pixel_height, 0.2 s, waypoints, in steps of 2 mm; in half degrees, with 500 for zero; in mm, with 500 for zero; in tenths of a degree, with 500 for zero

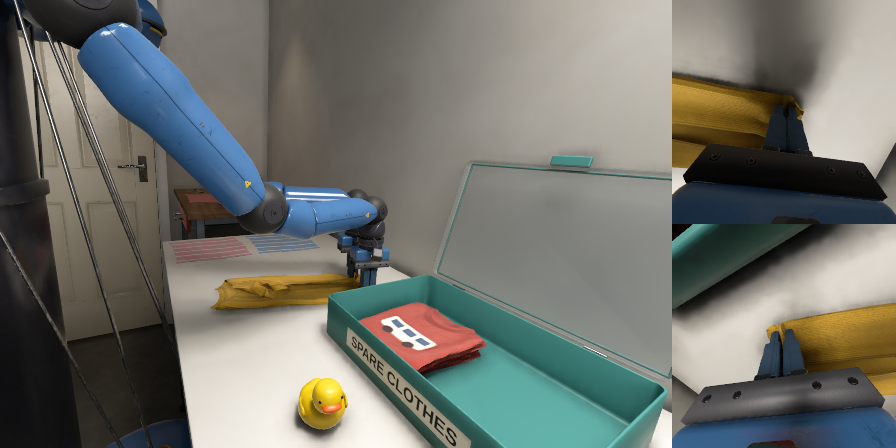R 108 363 801, 2 100 0, -96 2 -27, 7. L 74 363 925, 2 100 0, 96 -2 26, 5. Base. Camera 1169, 1 22 97, 100 -6 0

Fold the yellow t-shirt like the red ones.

R364282414501500495499 L350265414502500495495
